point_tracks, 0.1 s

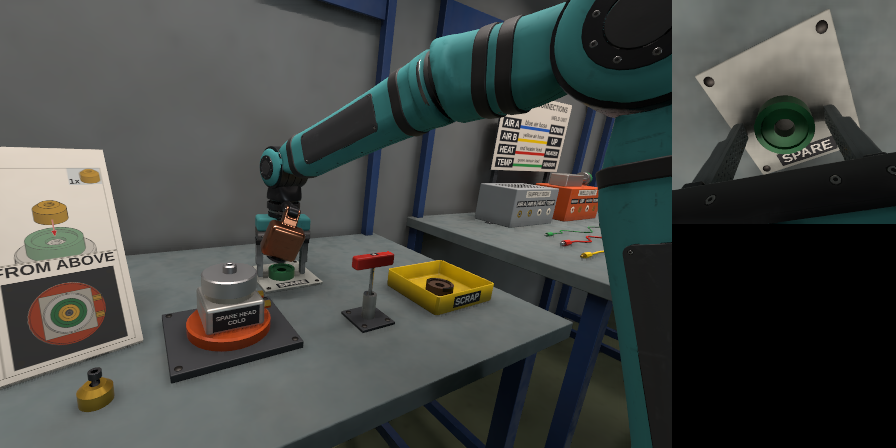R -121 101 736, -7 97 24, 94 -1 34, 82. Camera 306, 7 -97 -24
0: (282.4, 216.0, 0.707)
1: (257.1, 270.0, 0.718)
2: (303.0, 267.2, 0.753)

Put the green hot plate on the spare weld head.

0: (282.5, 215.9, 0.707)
1: (265.4, 269.4, 0.724)
2: (295.5, 267.6, 0.747)
